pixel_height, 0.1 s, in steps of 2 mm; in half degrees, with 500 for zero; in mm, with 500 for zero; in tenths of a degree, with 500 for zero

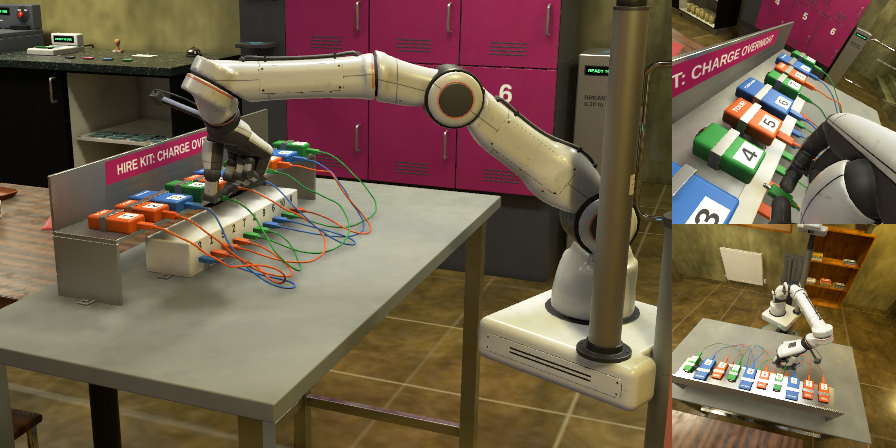R -222 453 1732, -16 98 7, 39 -1 92, 0, tips 26 52 154, 26 80 156, 9 64 88, -14 62 79, -31 59 72. Base. Camera 1401, 0 28 96, 100 0 0

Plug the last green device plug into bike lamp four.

R221200473500498498500t502512494i502490494m500501499r500500499l501500500 B500500500
